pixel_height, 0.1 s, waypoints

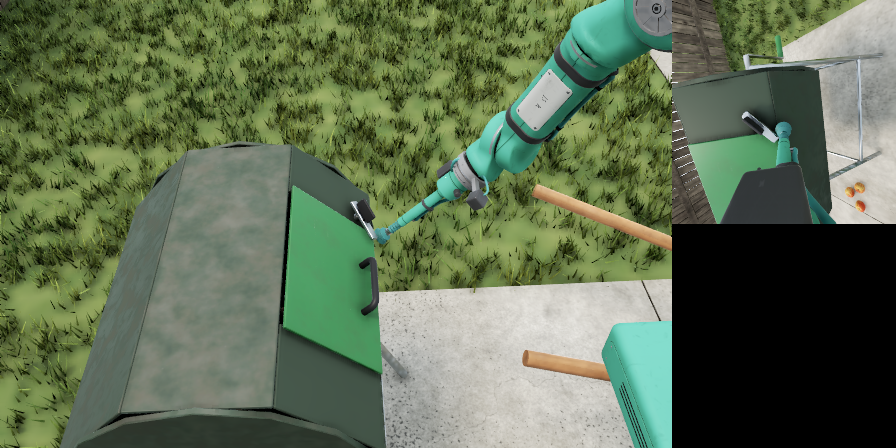R 30 857 801, -71 70 0, 70 71 1, 40. Camera 1193, -5 71 70, 100 6 0

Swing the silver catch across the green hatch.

R361236371500500500500
